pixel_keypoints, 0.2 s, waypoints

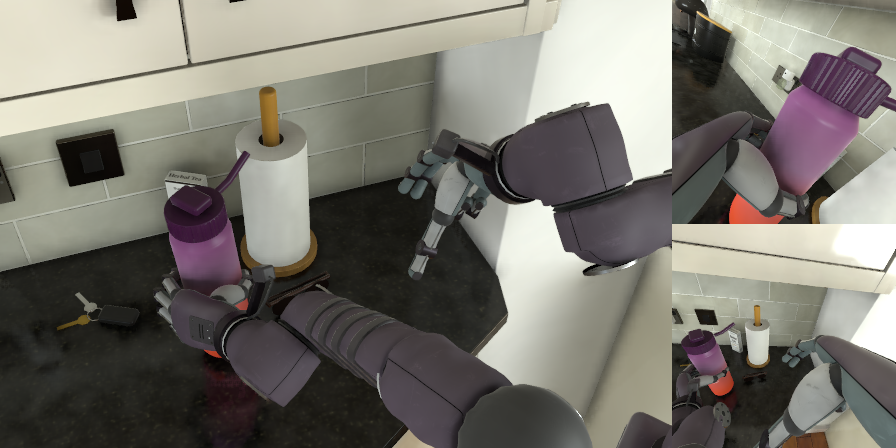R 88 2 852, -46 64 62, 4 -68 73, 114, tips 15 -25 137, 24 109 140, 6 110 141, -9 32 70, -22 31 62. L -170 75 1078, 3 -31 95, 100 3 -2, 66, tips 17 -3 140, 21 -83 141, 4 -85 141, -12 -88 136, -27 -81 121. Camera 934, 0 -73 -68

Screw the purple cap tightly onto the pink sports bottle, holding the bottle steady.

R640389500581565500577442500t500500500i500500500m500500499r500500500l500500499 L331588536374541533326539532t498460492i499526494m500515496r501508499l500502500
